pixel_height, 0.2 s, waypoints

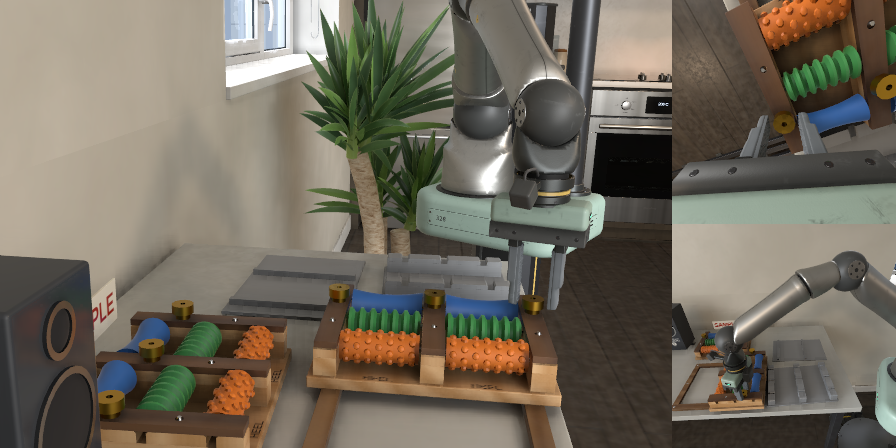R 248 317 868, 0 100 0, -91 0 41, 35. Base. Camera 409, 0 26 97, 100 -2 0

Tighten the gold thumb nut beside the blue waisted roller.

R532295091500491500500 B500500500
